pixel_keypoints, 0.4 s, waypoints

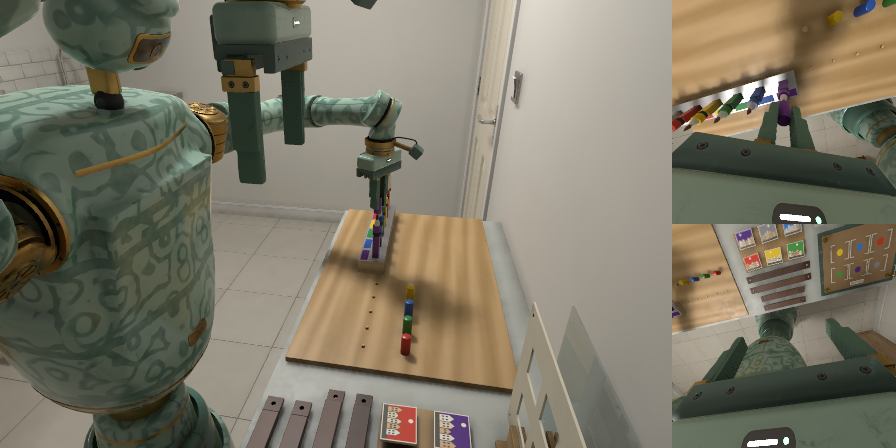R -56 -71 407, 0 90 43, -20 43 -88, 110. L 99 -51 1025, 1 90 43, -65 33 -68, 17. Base. Camera 590, -1 -90 -43

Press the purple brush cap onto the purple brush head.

L543408512537483514544478509 B500500500
